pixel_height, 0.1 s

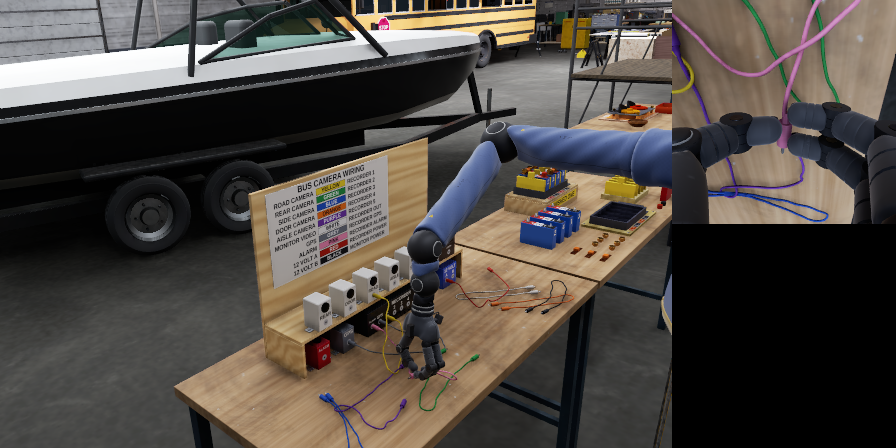R 177 944 1329, -9 99 -12, 62 -3 -79, 4, tips 0 -13 158, 15 12 159, -15 14 162. Base. Camera 1012, -2 35 94, 100 5 0

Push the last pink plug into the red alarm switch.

R399365077501528500496t500513492i500493496m500485492 B500500500
